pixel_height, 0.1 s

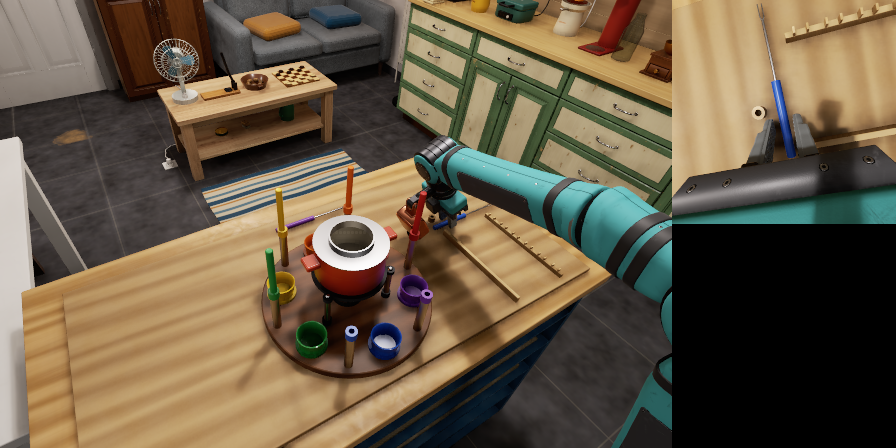R 309 695 776, 33 93 19, 50 0 -87, 26. Camera 726, 2 68 73, 100 -3 0

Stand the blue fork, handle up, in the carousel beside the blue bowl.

R446219028500500500500
